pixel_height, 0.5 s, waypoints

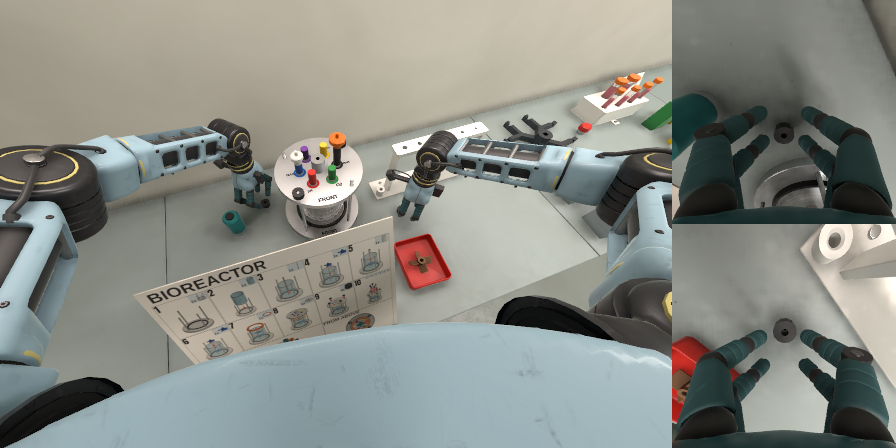R 213 596 377, 0 100 0, 38 0 93, 34, tips 19 -25 131, 19 25 131, -19 25 131, -19 -25 132. L -233 594 416, 0 100 -1, 38 0 93, 34, tips 18 25 131, 19 -25 131, -19 -24 131, -19 25 131. Base. Camera 630, 0 88 48, 100 0 0

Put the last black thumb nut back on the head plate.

R407211016500500500500t500500500i500500500m500500500r500500500 L258199018500500500501t500500500i500500500m500500500r500500500 B500500500
